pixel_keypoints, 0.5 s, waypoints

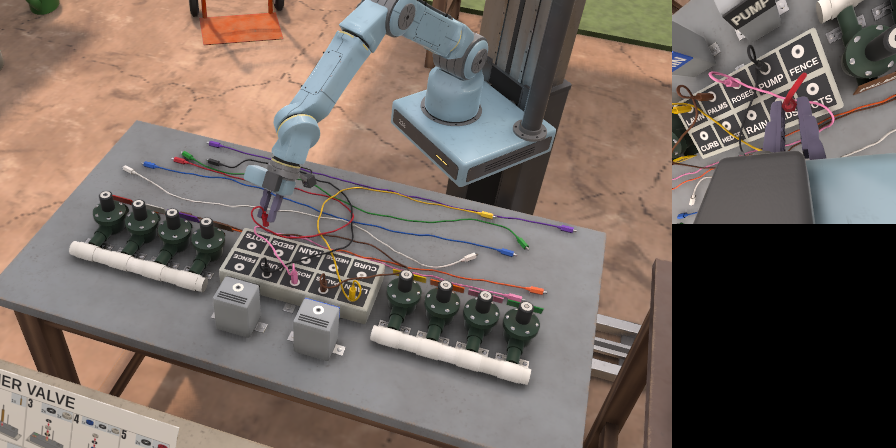R -140 -18 1629, -31 93 20, -85 -36 38, 13. Base. Camera 1268, 3 -72 -69

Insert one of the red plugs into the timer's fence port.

R427456500413538497405533493 B500500500
